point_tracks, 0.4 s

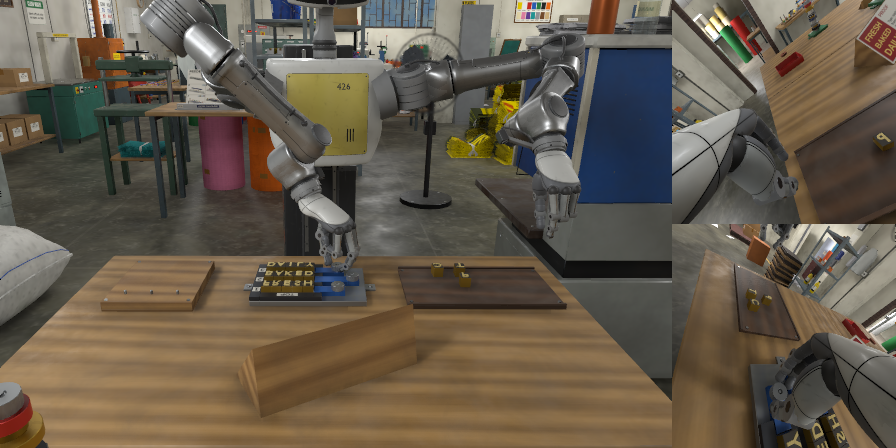R 1 79 1067, 1 94 33, 79 20 -58, 25, tips 15 30 134, 25 72 135, 7 70 135, -11 44 71. L 417 5 1009, -1 94 34, -6 -34 94, 14, tips 15 -29 134, 16 -73 136, 7 -47 80, -11 -43 71. Base. Camera 478, 0 -94 -34
0: (335.3, 206.1, 1.028)
1: (327.4, 258.1, 1.080)
2: (344.2, 263.2, 1.054)
3: (0.015, 0.030, 0.134)
4: (0.025, 0.072, 0.135)
5: (0.007, 0.070, 0.135)
6: (-0.011, 0.044, 0.071)
10: (553.8, 166.4, 0.969)
11: (540.7, 222.6, 1.025)
12: (548.4, 228.4, 0.993)
13: (0.015, -0.029, 0.134)
14: (0.016, -0.073, 0.136)
15: (0.007, -0.047, 0.080)
16: (-0.011, -0.043, 0.071)
base: (0.000, 0.000, 0.000)

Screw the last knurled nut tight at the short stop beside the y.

0: (335.5, 206.5, 1.028)
1: (328.6, 258.2, 1.081)
2: (343.1, 263.7, 1.053)
3: (0.014, 0.032, 0.134)
4: (0.025, 0.071, 0.135)
5: (0.007, 0.068, 0.135)
10: (553.8, 166.5, 0.969)
11: (540.9, 222.7, 1.025)
12: (548.5, 228.5, 0.993)
14: (0.016, -0.072, 0.136)
16: (-0.011, -0.043, 0.072)
